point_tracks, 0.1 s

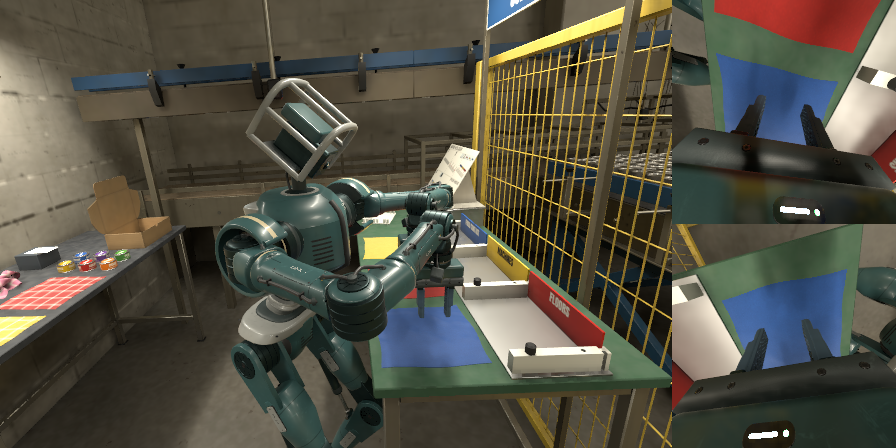R 227 201 794, 6 95 30, -100 5 3, 49. L 234 145 963, 8 94 32, 100 -7 -4, 50. Base. Camera 559, -7 -95 -30
0: (434.5, 262.5, 0.758)
1: (448.2, 309.5, 0.793)
2: (418.2, 310.8, 0.795)
10: (418.7, 234.7, 0.925)
11: (431.2, 273.9, 0.962)
12: (406.1, 275.4, 0.965)
base: (0.000, 0.000, 0.000)

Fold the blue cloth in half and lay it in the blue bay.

0: (434.6, 265.3, 0.758)
1: (448.3, 312.1, 0.793)
2: (418.3, 313.4, 0.795)
10: (418.5, 236.9, 0.926)
11: (431.0, 276.0, 0.963)
12: (405.9, 277.5, 0.966)
